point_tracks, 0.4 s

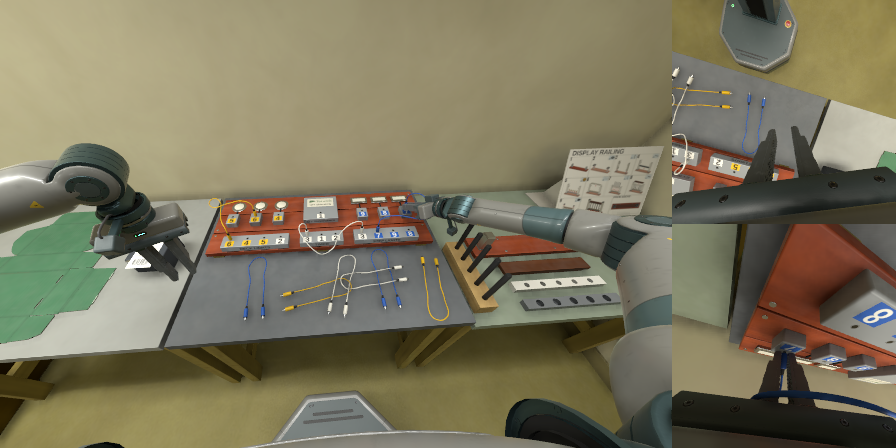R 291 -73 911, -35 -11 93, -91 29 -30, 11. L -350 107 511, 0 69 73, -87 35 -34, 26. Base. Camera 686, 0 -69 -73
0: (428.2, 206.4, 0.799)
1: (409.5, 204.1, 0.915)
2: (403.4, 206.2, 0.906)
10: (150.1, 235.9, 0.424)
11: (170.3, 274.2, 0.503)
12: (192.4, 265.7, 0.518)
base: (0.000, 0.000, 0.000)

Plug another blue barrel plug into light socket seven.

0: (428.1, 206.4, 0.799)
1: (408.5, 204.9, 0.914)
2: (404.5, 206.3, 0.908)
10: (149.9, 235.9, 0.423)
11: (170.2, 274.2, 0.502)
12: (192.3, 265.7, 0.518)
